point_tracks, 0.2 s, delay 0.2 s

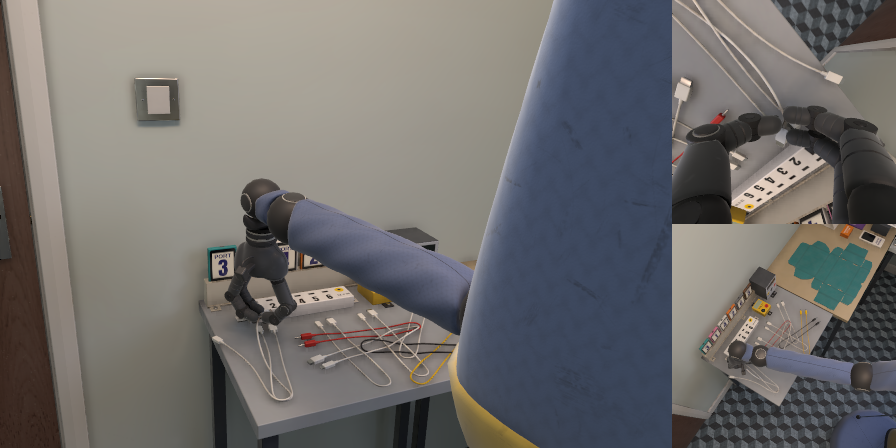R -153 194 1168, -6 91 40, -90 -23 38, 3, tips 0 -14 159, 15 8 158, -15 14 159. Base. Camera 602, 4 -95 -31
0: (260.4, 266.2, 1.120)
1: (264.7, 319.6, 1.164)
2: (255.3, 316.5, 1.173)
3: (0.000, -0.014, 0.159)
4: (0.015, 0.008, 0.158)
5: (-0.015, 0.014, 0.159)
base: (0.000, 0.000, 0.000)

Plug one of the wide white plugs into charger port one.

0: (266.4, 266.2, 1.104)
1: (265.3, 310.3, 1.176)
2: (262.7, 303.1, 1.189)
3: (0.000, -0.005, 0.153)
4: (0.015, 0.005, 0.156)
5: (-0.015, 0.006, 0.156)
